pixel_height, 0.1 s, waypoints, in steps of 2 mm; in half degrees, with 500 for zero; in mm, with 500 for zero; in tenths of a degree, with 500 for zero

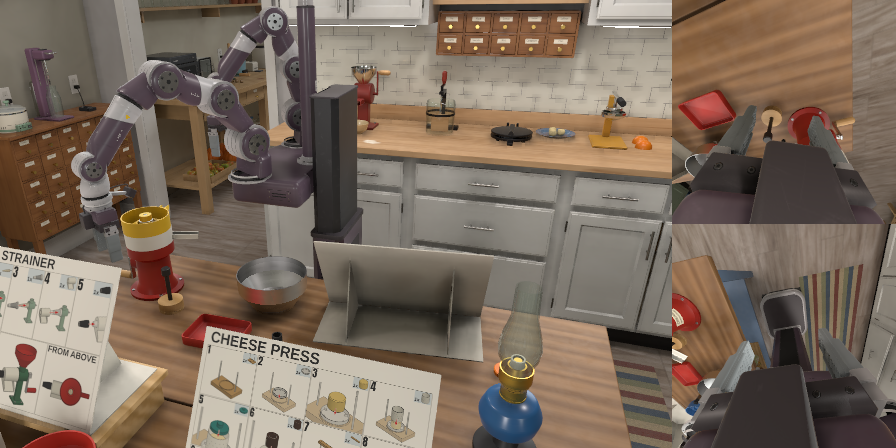R -398 486 1761, 0 100 0, 33 0 95, 94. L -584 588 1183, 2 100 2, -68 0 74, 76. Base. Camera 1588, -1 40 91, 100 1 0

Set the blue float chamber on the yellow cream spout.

R223148551 L104280468498496501500 B500500500
